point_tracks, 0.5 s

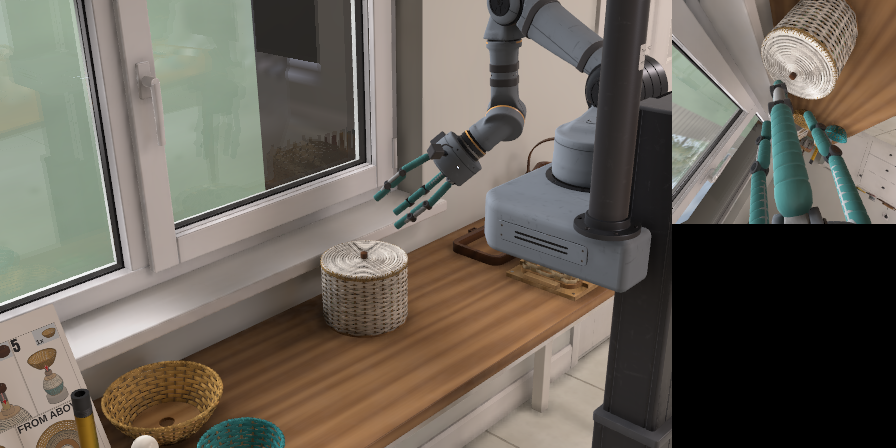R 121 -31 1775, -74 61 29, 67 69 27, 69. Base. Camera 929, -4 -92 -39
0: (436.3, 172.6, 1.741)
1: (378.3, 193.7, 1.763)
2: (406.0, 222.8, 1.788)
base: (0.000, 0.000, 0.000)

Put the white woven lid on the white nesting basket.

0: (440.0, 171.1, 1.740)
1: (372.6, 182.1, 1.754)
2: (418.5, 231.0, 1.794)
